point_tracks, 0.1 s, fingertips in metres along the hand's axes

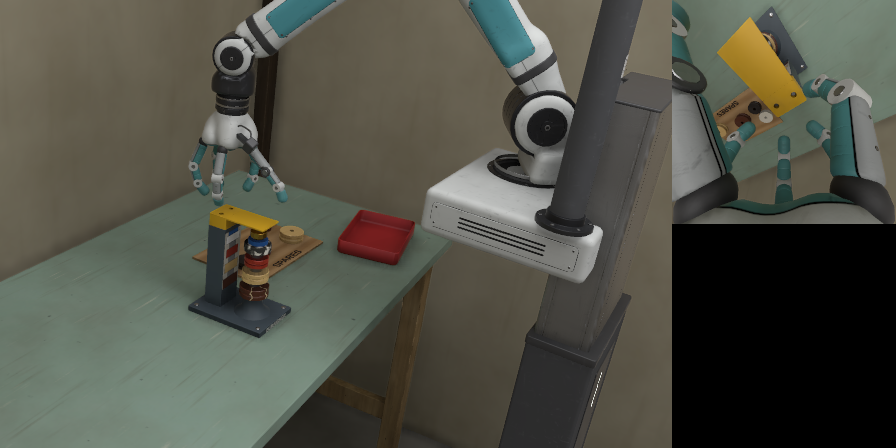R -204 -67 1417, -12 91 41, -89 -28 37, 115, tips 0 -119 127, 46 -15 148, 23 32 148, -23 32 148, -46 -15 148. Camera 789, 12 -90 -41
0: (229.8, 125.5, 1.369)
1: (256.5, 196.9, 1.392)
2: (196.1, 177.7, 1.442)
3 thumb: (0.000, -0.119, 0.127)
4 index: (0.046, -0.015, 0.148)
5 middle: (0.023, 0.032, 0.148)
6 ring: (-0.023, 0.032, 0.148)
7 little: (-0.046, -0.015, 0.148)

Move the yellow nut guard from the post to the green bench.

0: (229.5, 127.5, 1.370)
1: (255.3, 198.6, 1.394)
2: (196.5, 179.8, 1.443)
3 thumb: (0.000, -0.118, 0.128)
4 index: (0.043, -0.014, 0.147)
5 middle: (0.022, 0.030, 0.147)
6 ring: (-0.022, 0.030, 0.147)
7 little: (-0.043, -0.014, 0.147)
